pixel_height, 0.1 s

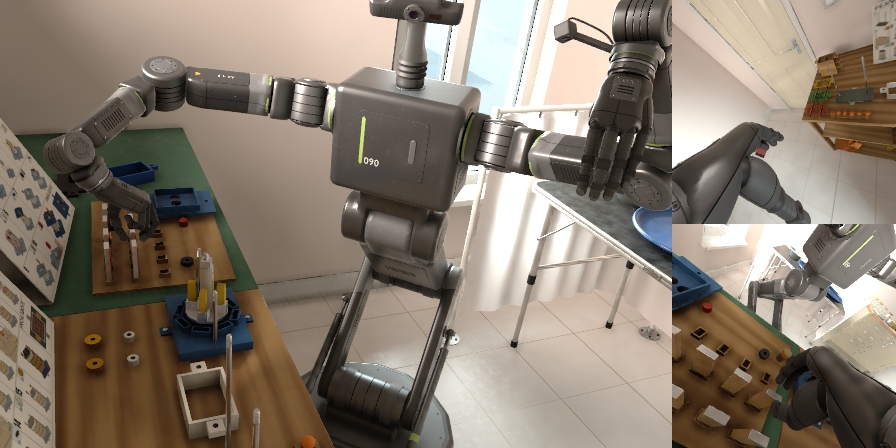R -366 697 1190, 0 100 0, 95 0 32, 22, tips 15 29 124, 24 66 125, 6 66 126, -10 40 66, -22 39 59. L 388 339 840, 0 100 0, 40 0 91, 96, tips 15 12 123, 21 -106 124, 4 -106 125, -13 -107 122, -28 -104 102. Base. Camera 816, 4 47 88, 100 -8 0

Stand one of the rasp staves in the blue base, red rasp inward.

R133241100500500500499t500500500i500500500m500499500r500500499l500500500 L589172477500500500500 B500500500
